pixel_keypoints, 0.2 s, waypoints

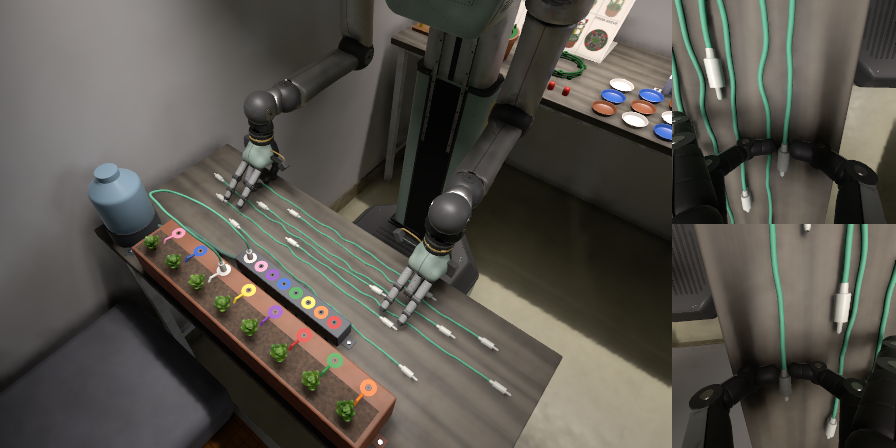R -195 -102 1204, -9 71 70, -63 50 -59, 8, tips 0 -14 127, 23 103 129, 0 12 130, -23 102 129. L 185 148 992, -11 71 69, 69 -45 57, 12, tips 0 14 128, 23 -101 130, 0 -16 130, -23 -100 131. Base. Camera 855, 0 -64 -76

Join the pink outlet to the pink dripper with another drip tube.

R425388502429440500424445504t500501502i500499500m500495500r500500500 L596545504586595502579604506t500498501i500498498m500499501r500497497 B500500500
